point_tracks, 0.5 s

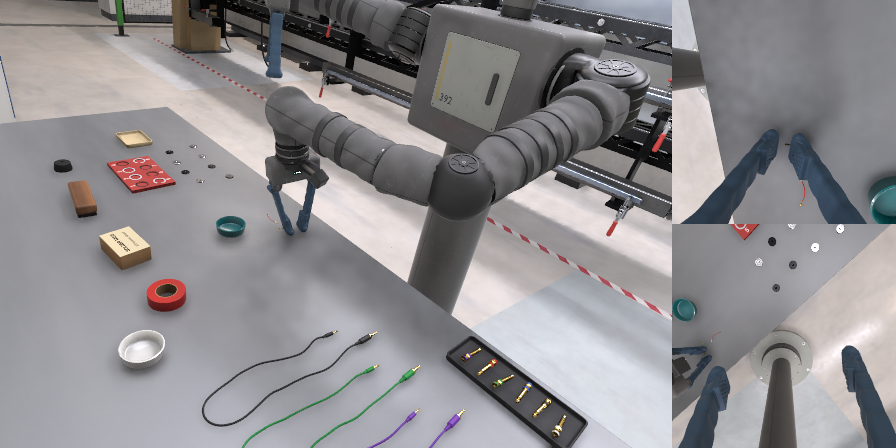R -141 -358 1004, -14 84 52, -15 -53 83, 124. L -86 3 949, -2 82 58, -89 24 -38, 13. Camera 524, 14 -84 -52
0: (276.0, 4.8, 0.942)
1: (273.3, 71.5, 0.944)
2: (271.3, 56.3, 1.064)
10: (292.3, 174.8, 0.880)
11: (287.1, 226.4, 0.943)
12: (301.4, 222.6, 0.955)

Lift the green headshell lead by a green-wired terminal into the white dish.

0: (275.9, 4.8, 0.942)
1: (273.2, 71.6, 0.944)
2: (271.2, 56.3, 1.064)
10: (319.8, 169.2, 0.924)
11: (313.6, 219.0, 0.987)
12: (325.0, 213.6, 1.005)
